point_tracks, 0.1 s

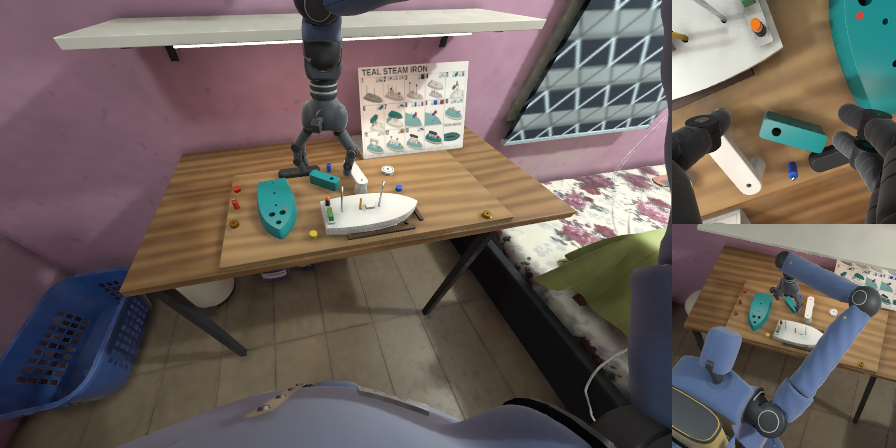R -30 -161 626, -2 69 72, -97 -19 16, 104, tips 0 -64 176, 15 62 178, -15 62 178. Base. Head 3 48. Camera 479, 0 -67 -75
0: (323.3, 121.4, 0.539)
1: (345.8, 168.5, 0.616)
2: (303.2, 162.0, 0.635)
3: (0.000, -0.064, 0.176)
4: (0.015, 0.062, 0.178)
5: (-0.015, 0.062, 0.178)
base: (0.000, 0.000, 0.000)
head: (0.046, 0.837)

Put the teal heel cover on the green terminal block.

0: (322.8, 118.9, 0.546)
1: (345.0, 166.3, 0.621)
2: (303.7, 158.4, 0.646)
4: (0.015, 0.063, 0.178)
head: (0.045, 0.836)
